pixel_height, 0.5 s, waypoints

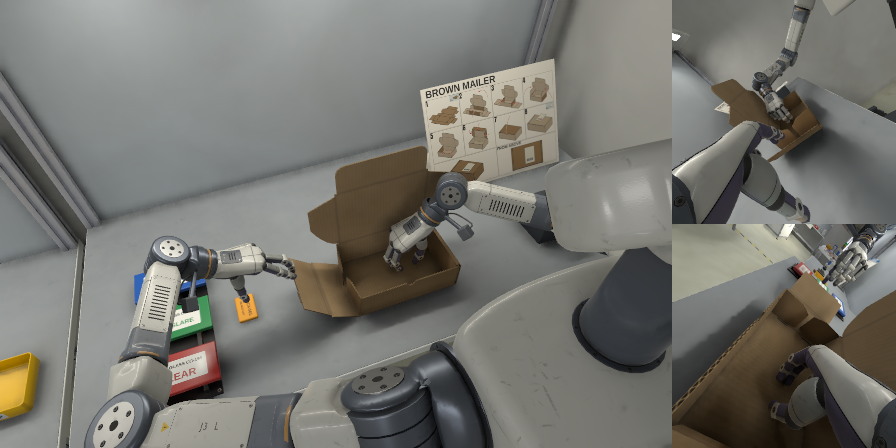R 130 851 645, 1 100 1, -95 2 -33, 28, tips 17 23 124, 24 66 124, 6 67 125, -10 41 65, -21 40 59. L -187 758 524, 32 94 11, -89 34 -31, 96, tips 16 11 123, 23 -104 125, 6 -105 126, -10 -40 66, -21 -39 59. Base. Camera 868, -4 74 68, 100 5 0

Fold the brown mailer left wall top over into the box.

R405267000498500501501t498502500i500503501m500502501l500500500 L257297074496500508476t500483501i501513500m500513500r500500500l500500500 B500500500
